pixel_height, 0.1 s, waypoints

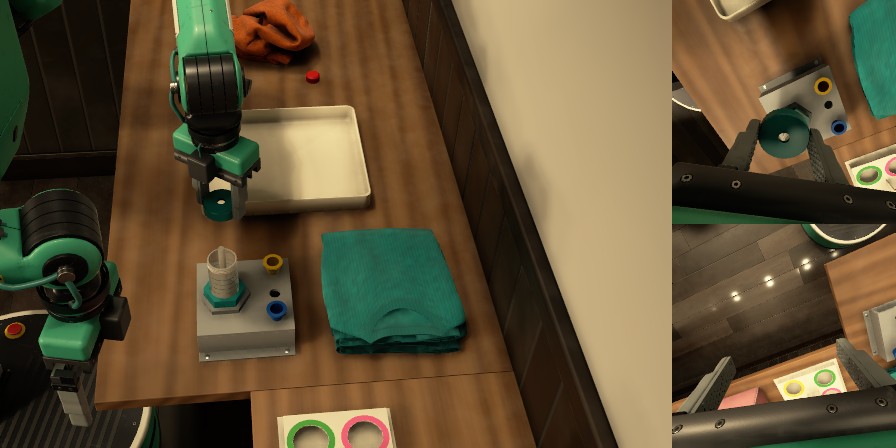R -236 810 558, 0 100 0, 11 0 99, 110. L -136 882 895, 0 100 1, 87 1 -49, 51. Base. Camera 1077, 2 72 70, 100 -3 0

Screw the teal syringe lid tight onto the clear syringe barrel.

R097367266 L218225189499485499494 B500500500
